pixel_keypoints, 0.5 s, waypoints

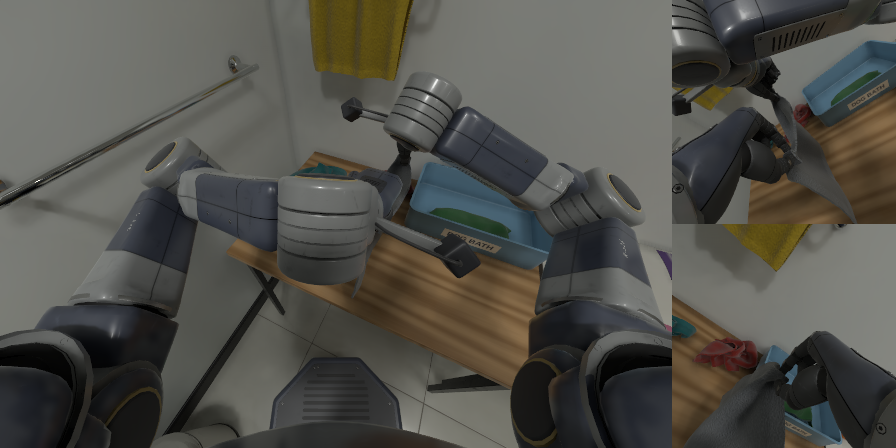R 155 -145 493, 11 41 91, 41 -85 33, 0, tips 14 38 122, 16 57 124, 7 45 62, -10 43 56, -22 42 51. L 73 -7 385, 11 41 91, -41 85 -33, 0, tips 15 -39 123, 16 -56 125, 7 -45 62, -10 -43 56, -22 -42 51. Base. Head 0 52. Camera 617, 0 -61 -79

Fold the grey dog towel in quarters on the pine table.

R581329502567405500570395501t502505499i501495498m500500500r500500500l500500500 L547430501538502497544483502t501492497i501509497m500500500r499500500l501501501 B500500500
